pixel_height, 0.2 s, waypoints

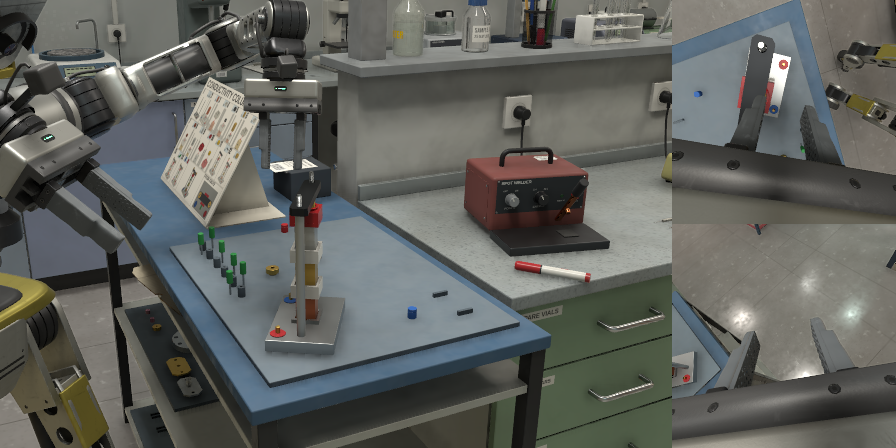R -207 263 711, 77 62 -14, -18 0 -98, 55. L -82 314 1133, -3 96 -27, -99 0 12, 38. Base. Camera 607, 0 34 94, 100 0 0

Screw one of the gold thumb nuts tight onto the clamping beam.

R123225343 L281160292 B500500519
